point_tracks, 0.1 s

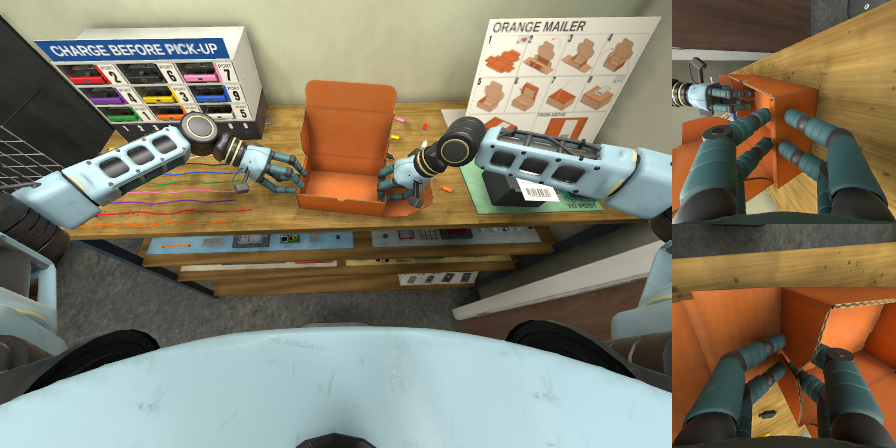R 128 -87 592, -42 27 87, -90 -25 -36, 0, tips 18 -5 130, 19 9 131, -19 8 131, -19 -5 129. L -98 -104 562, 81 35 47, -57 32 75, 12, tips 19 8 129, 19 -20 132, -19 -20 132, -19 2 124. Base. Camera 1352, 0 -48 -88
0: (417.7, 168.1, 0.488)
1: (387.0, 191.1, 0.596)
2: (380.7, 188.8, 0.588)
3: (0.018, -0.005, 0.130)
4: (0.019, 0.009, 0.131)
5: (-0.019, 0.008, 0.131)
6: (-0.019, -0.005, 0.129)
10: (247.8, 158.0, 0.506)
11: (292.8, 184.3, 0.574)
12: (298.5, 178.3, 0.550)
13: (0.019, 0.008, 0.129)
14: (0.019, -0.020, 0.132)
15: (-0.019, -0.020, 0.132)
16: (-0.019, 0.002, 0.124)
base: (0.000, 0.000, 0.000)

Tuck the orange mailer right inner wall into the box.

0: (417.0, 169.2, 0.494)
1: (386.5, 192.0, 0.601)
2: (380.4, 189.8, 0.593)
3: (0.019, 0.013, 0.120)
4: (0.019, -0.023, 0.109)
5: (-0.019, -0.024, 0.109)
6: (-0.019, 0.020, 0.114)
10: (249.3, 158.4, 0.508)
11: (294.2, 184.7, 0.573)
12: (298.0, 181.0, 0.558)
13: (0.019, 0.009, 0.129)
14: (0.019, -0.005, 0.127)
15: (-0.019, -0.004, 0.127)
16: (-0.019, 0.006, 0.128)
